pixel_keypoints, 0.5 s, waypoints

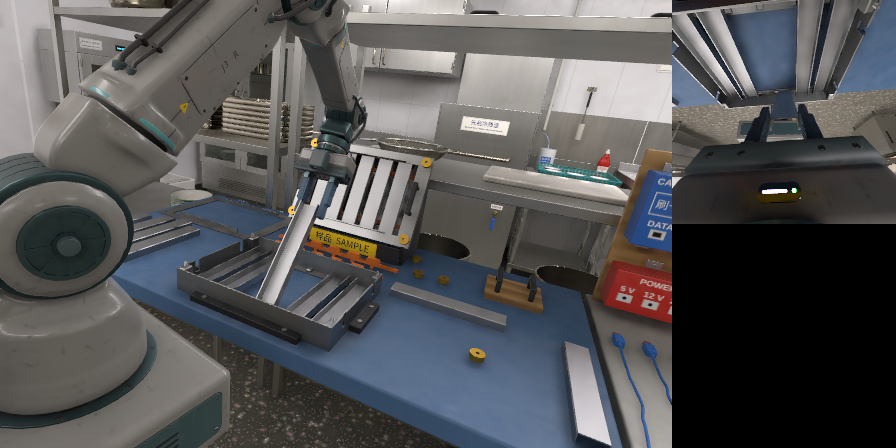R -52 -28 760, -32 93 -17, 89 23 -39, 40. Base. Camera 1221, 11 -94 -32

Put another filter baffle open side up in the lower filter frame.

R500446579471516577492526583 B500500500
